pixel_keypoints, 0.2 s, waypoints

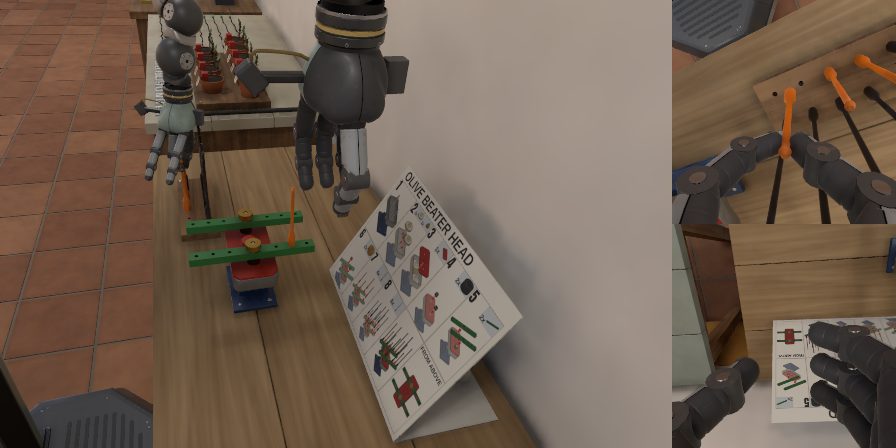R -1 -39 508, -8 80 59, -30 -59 75, 34, tips 0 -26 145, 23 25 147, 0 26 147, -23 25 147. L -344 -135 1103, -11 85 52, 20 -49 85, 1, tips 0 12 145, 23 -101 130, 0 -8 146, -23 -100 131. Base. Camera 746, 8 -80 -59

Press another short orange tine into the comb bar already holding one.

R509272499507466496489422503t500500500i500501500m500500500r500499500 L338319452344398452340403457t500493497i500506505m500510495r500507505 B500500500
